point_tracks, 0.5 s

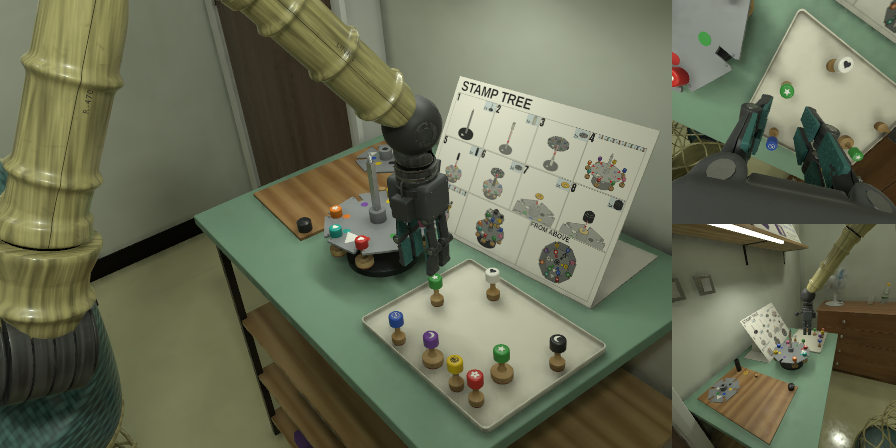R 143 49 1094, 15 82 55, 73 28 -62, 40. Base. Camera 779, -15 -83 -54
0: (417.1, 190.0, 1.028)
1: (408.4, 247.4, 1.112)
2: (438.6, 258.9, 1.075)
base: (0.000, 0.000, 0.000)

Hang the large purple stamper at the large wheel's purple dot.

0: (420.5, 240.6, 0.948)
1: (411.3, 299.1, 1.031)
2: (444.0, 313.1, 0.993)
